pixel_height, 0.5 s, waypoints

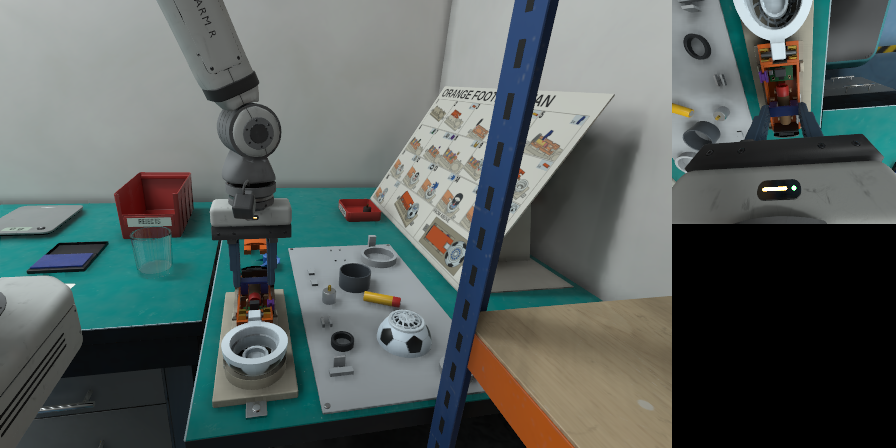R -112 289 509, 1 100 0, -98 1 -20, 40. Base. Camera 359, 2 36 93, 100 -5 0

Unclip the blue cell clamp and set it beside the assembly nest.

R252263092500500500461 B500500500
